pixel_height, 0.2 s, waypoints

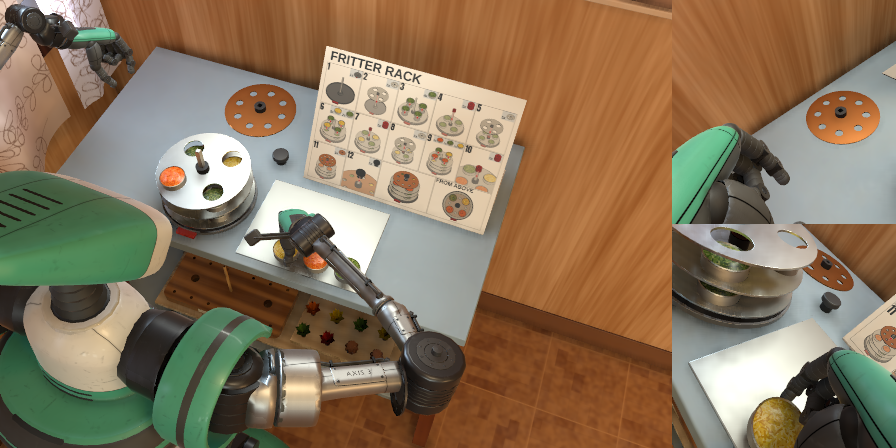R -117 1187 753, -17 98 -3, -16 0 99, 32, tips 15 14 125, 15 78 126, 6 44 73, -10 40 65, -21 39 59. L -470 1009 1080, 28 94 -20, -58 0 -81, 21, tips 14 -21 124, 15 -72 125, 6 -43 74, -10 -40 66, -22 -39 60. Base. Camera 1213, -1 83 56, 100 1 0

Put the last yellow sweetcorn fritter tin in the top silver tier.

R284245032500500500484t501514498i501485498m500500497r500500497l501500498 L120074204500500500501t500500500i500500500m500500499r500501499l500500500 B500500500
